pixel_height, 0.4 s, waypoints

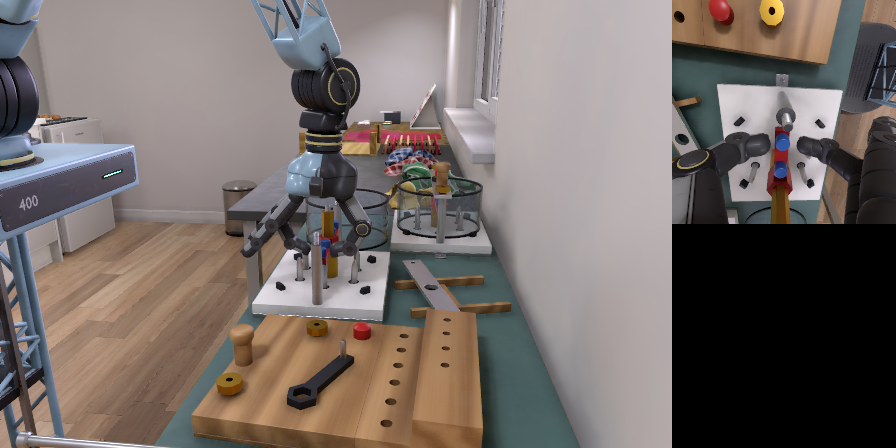R -31 309 849, -5 100 0, -99 -5 14, 31, tips 0 -28 157, 30 117 164, 0 26 160, -30 122 159. Camera 406, 0 29 96, 100 1 0

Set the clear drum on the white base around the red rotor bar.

R319235128500500500501t500500500i500507493m500501500r500503498
